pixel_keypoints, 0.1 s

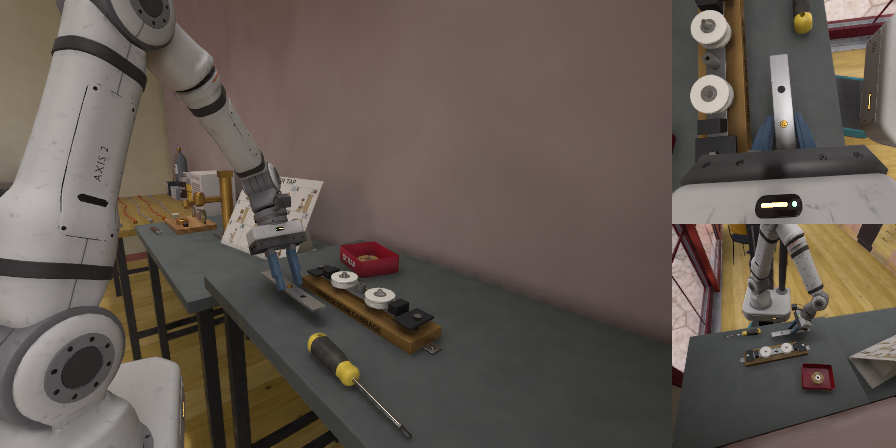R -94 117 669, 30 94 -19, -81 14 -58, 28. Camera 1170, 0 -97 -24

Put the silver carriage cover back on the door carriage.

R455485483480565481462572485
